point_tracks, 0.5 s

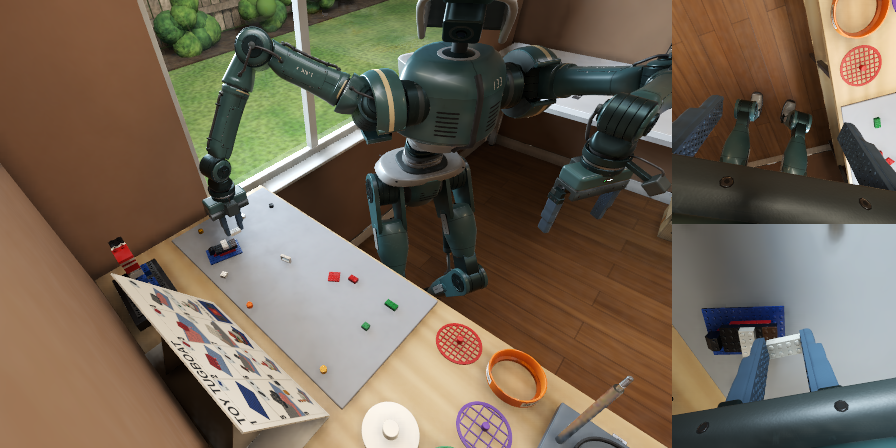R -300 12 1067, 4 74 67, 77 -45 46, 31. L 452 -11 698, 4 73 68, -96 22 -18, 110. Base. Camera 797, -4 -73 -68
0: (222.8, 194.6, 0.987)
1: (224.8, 231.1, 1.055)
2: (240.4, 223.3, 1.079)
10: (599.5, 164.7, 0.617)
11: (541.9, 224.8, 0.687)
12: (599.1, 210.1, 0.710)
base: (0.000, 0.000, 0.000)

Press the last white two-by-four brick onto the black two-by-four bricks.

0: (209.9, 198.2, 0.973)
1: (220.5, 234.1, 1.043)
2: (223.6, 229.5, 1.058)
